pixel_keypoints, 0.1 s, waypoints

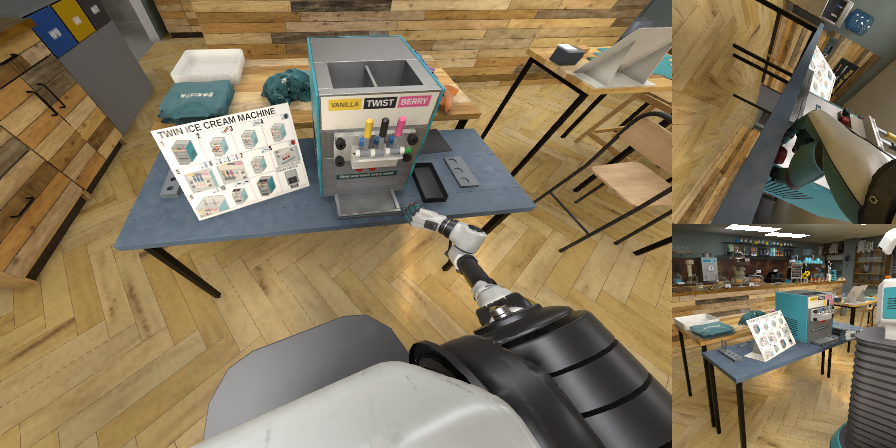R 286 -62 839, -12 -65 75, -99 9 -9, 25, tips 15 19 125, 16 74 125, 6 44 74, -10 40 66, -22 39 60. Base. Head -20 52. Camera 1386, 2 -56 -83

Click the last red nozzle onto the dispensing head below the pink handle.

R588505501579473501570475502t500501500i500500500m500500499r500500500l500500499 B500500500 E497500
